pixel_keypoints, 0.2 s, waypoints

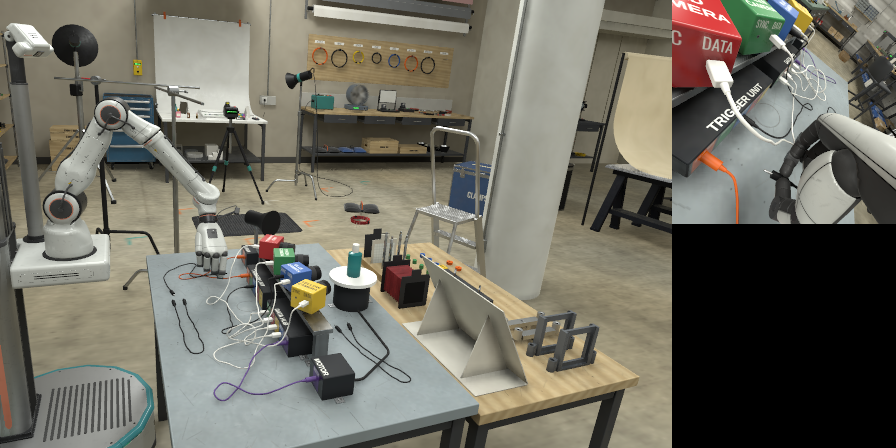R -432 189 1827, -11 91 39, 38 40 -83, 0, tips 25 54 154, 27 78 157, 9 64 89, -14 61 80, -31 59 73. Base. Camera 836, 8 -95 -31

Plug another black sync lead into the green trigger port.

R384544493384586494385590493t502523486i504475484m500500501r500500500l501499501 B500501500
